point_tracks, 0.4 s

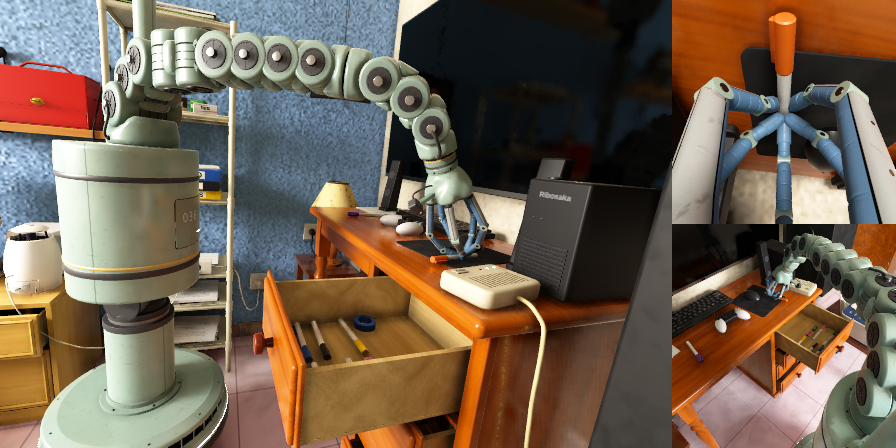R 277 61 696, 36 86 37, 35 -49 80, 7, tips 0 -15 190, 14 -5 191, 3 5 187, -5 7 188, -5 -2 187. Camera 383, 8 -98 -20
0: (450.4, 202.5, 0.652)
1: (462.8, 254.9, 0.686)
2: (463.2, 247.8, 0.707)
3: (0.000, -0.015, 0.190)
4: (0.014, -0.005, 0.191)
5: (0.003, 0.005, 0.187)
6: (-0.005, 0.007, 0.188)
7: (-0.005, -0.002, 0.187)

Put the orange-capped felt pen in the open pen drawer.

0: (450.1, 201.1, 0.650)
1: (462.6, 252.8, 0.687)
2: (462.9, 247.6, 0.703)
3: (0.000, -0.003, 0.186)
4: (-0.003, 0.001, 0.183)
5: (-0.001, -0.002, 0.183)
6: (0.001, -0.003, 0.183)
7: (0.004, 0.001, 0.183)
